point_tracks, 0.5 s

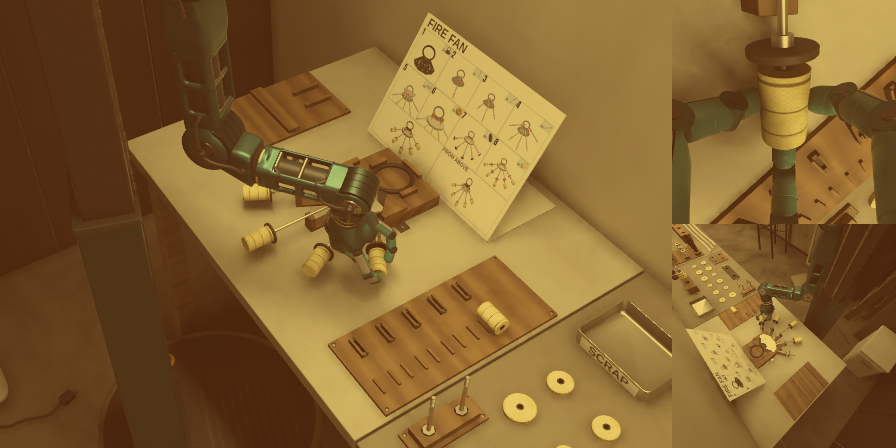R 77 78 1716, 42 62 66, 79 12 -61, 35, tips 0 -26 152, 22 13 152, -22 13 152. Base. Camera 1324, 1 -70 -71
0: (349.6, 225.1, 1.637)
1: (363.7, 261.9, 1.733)
2: (386.9, 266.1, 1.700)
3: (0.000, -0.026, 0.152)
4: (0.022, 0.013, 0.152)
5: (-0.022, 0.013, 0.152)
base: (0.000, 0.000, 0.000)

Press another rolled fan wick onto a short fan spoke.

0: (349.5, 220.1, 1.646)
1: (366.7, 257.4, 1.738)
2: (383.3, 260.4, 1.714)
3: (0.000, -0.015, 0.148)
4: (0.013, 0.002, 0.147)
5: (-0.016, 0.007, 0.150)
